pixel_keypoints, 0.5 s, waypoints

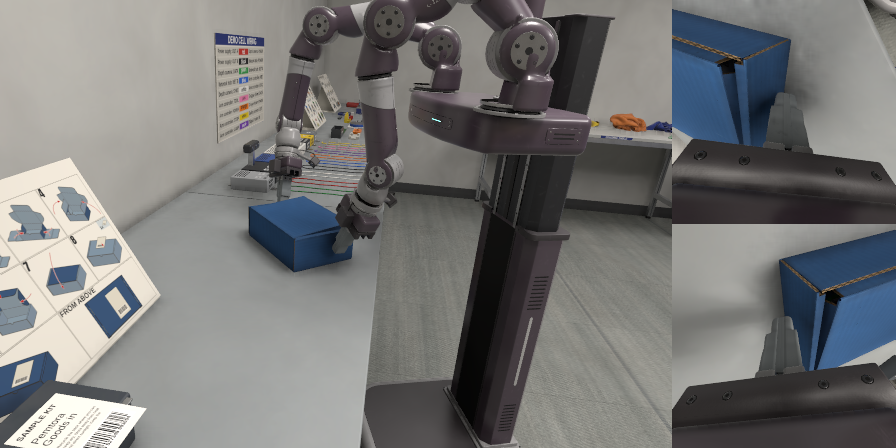R -147 -59 1273, -7 99 -10, 62 -3 -78, 0. L 9 53 1052, -40 72 57, 43 69 -58, 0. Base. Camera 478, 6 -93 -36

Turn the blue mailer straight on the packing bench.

R451416504445479503449479503 L525481505504543503500533503 B500500500
